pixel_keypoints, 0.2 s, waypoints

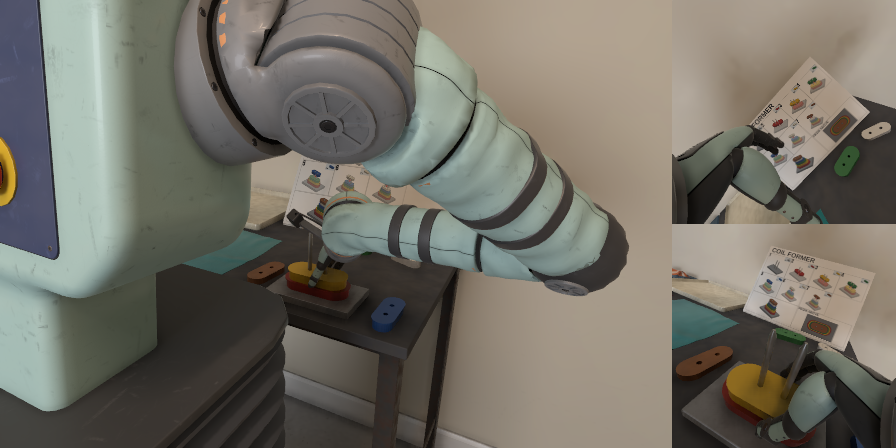R -25 91 797, -45 73 51, 46 -31 84, 58, tips 12 5 104, 18 76 106, 3 74 105. L -44 -215 869, -4 94 34, -43 29 -85, 81, tips 13 10 103, 18 -89 104, 3 -90 105. Base. Camera 407, 3 -94 -34

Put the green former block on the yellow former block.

R516501500474587497496559503t501499500i500498500m500501500 L478240500 B500500500
